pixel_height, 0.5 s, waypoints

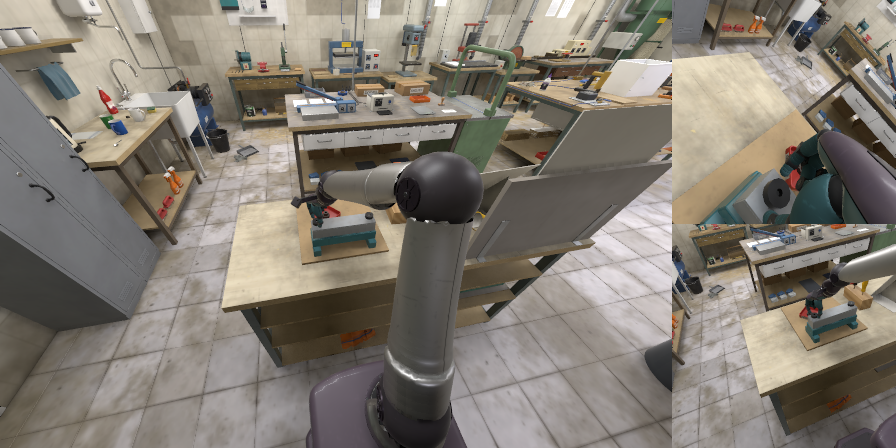R -72 550 595, 2 100 -1, -49 2 87, 25, tips 15 19 125, 15 74 125, 6 44 74, -10 40 66, -21 39 60. Base. Camera 708, 0 69 72, 100 0 0

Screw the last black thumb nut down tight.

R315219158500374503501t500500500i500500500m501501499r500500499l500500500 B500500500
